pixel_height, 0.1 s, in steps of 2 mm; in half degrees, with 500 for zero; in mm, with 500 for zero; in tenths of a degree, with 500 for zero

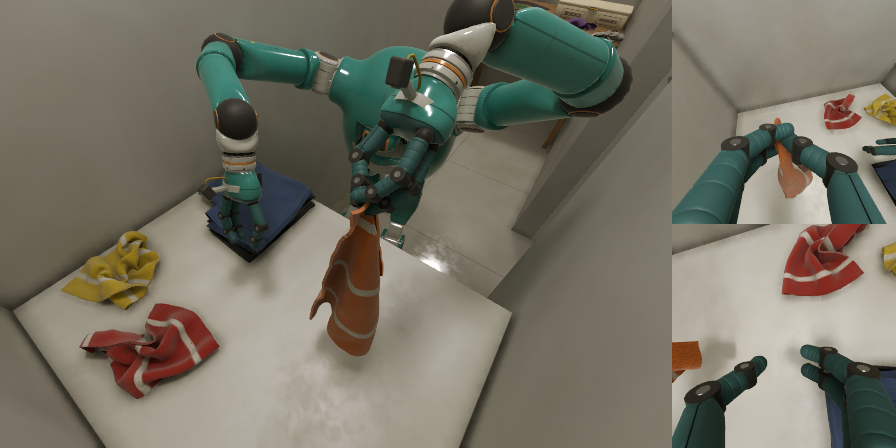R -177 505 390, -3 90 -43, -79 24 56, 36, tips 0 -27 146, 12 26 146, -12 26 146. L 39 253 258, -52 61 -59, -65 16 74, 0, tips 0 5 144, 12 2 144, -12 -8 147. Base. Camera 1490, 2 76 65, 100 -2 0

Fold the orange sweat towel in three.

R244237492500500500499t500500500i500500500m500500500 L364197618t500475484i500514491m500523488
